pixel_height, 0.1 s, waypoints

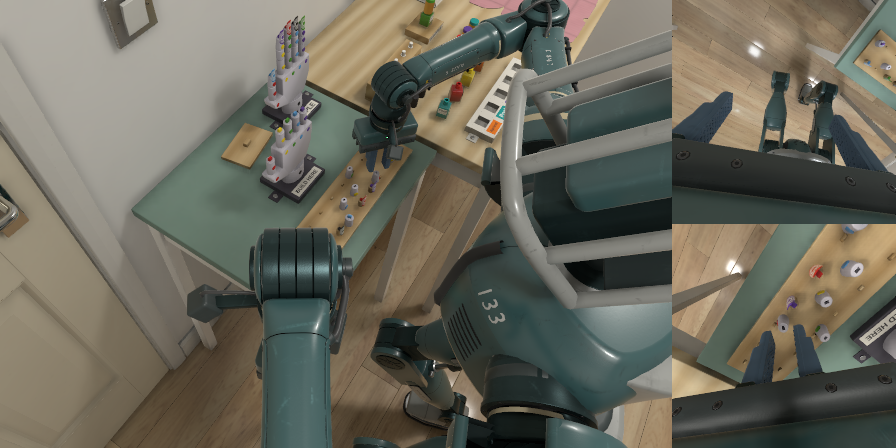R 130 809 667, -1 100 1, -95 0 -32, 23. L -11 567 189, 0 100 0, 25 0 97, 110. Base. Camera 877, 5 84 54, 100 -5 0

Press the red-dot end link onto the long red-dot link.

R375172034500497500500 B501501500
